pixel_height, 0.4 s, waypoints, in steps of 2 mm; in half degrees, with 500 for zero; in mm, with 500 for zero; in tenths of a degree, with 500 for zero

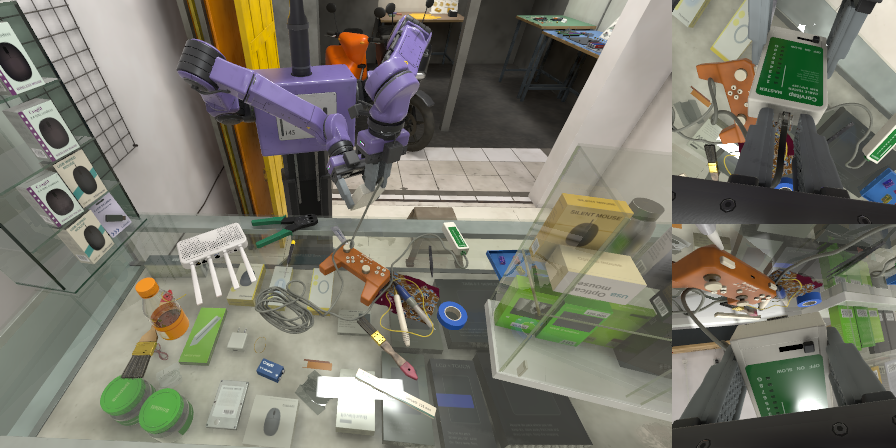R 64 471 618, 38 53 -76, 89 0 45, 63. L 87 391 573, -5 100 4, 89 3 46, 20. Base. Camera 1608, 0 67 74, 100 1 0

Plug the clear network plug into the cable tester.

R362198569500501500490 L376181610501500500506 B500500500
